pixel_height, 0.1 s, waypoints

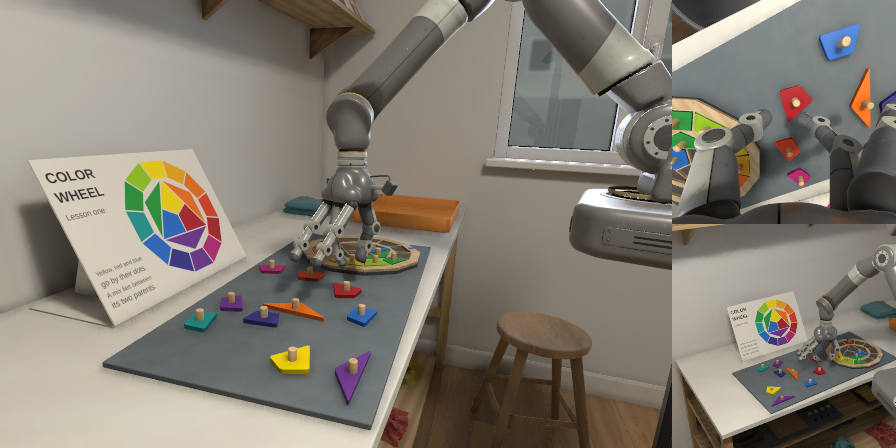R 41 256 839, 4 100 -9, -70 -4 -71, 32, tips 0 -29 176, 30 124 157, 0 27 179, -30 124 157. Camera 341, 1 23 97, 100 -4 0

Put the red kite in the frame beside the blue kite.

R346264069500501501499t500500500i500500501m500500500r500500500
